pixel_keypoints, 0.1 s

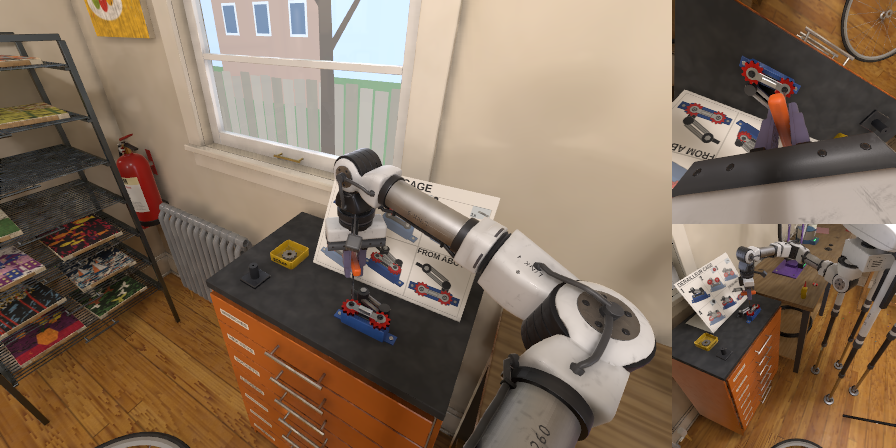R 37 96 646, 0 83 55, -99 7 -11, 15. Base. Head -8 33. Camera 595, 0 -84 -55

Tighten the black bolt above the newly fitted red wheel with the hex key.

R519495500521566499511567501 B500500500
